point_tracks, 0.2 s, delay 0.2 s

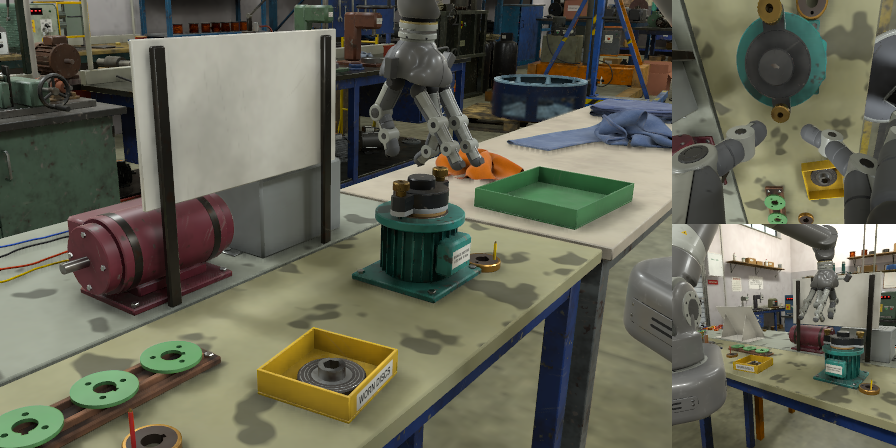R 117 -125 1164, -5 93 36, 70 30 -66, 38, tips 0 -32 175, 30 117 164, 0 30 178, -30 124 158. Camera 495, 1 -95 -31
0: (412.8, 74.2, 1.120)
1: (392.8, 143.5, 1.183)
2: (419.6, 151.4, 1.145)
3: (0.000, -0.032, 0.175)
4: (0.030, 0.117, 0.164)
5: (0.000, 0.030, 0.178)
6: (-0.030, 0.124, 0.158)

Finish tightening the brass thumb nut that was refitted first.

0: (443.6, 57.8, 1.071)
1: (409.6, 122.3, 1.147)
2: (436.6, 137.5, 1.113)
4: (0.030, 0.124, 0.157)
6: (-0.030, 0.124, 0.157)
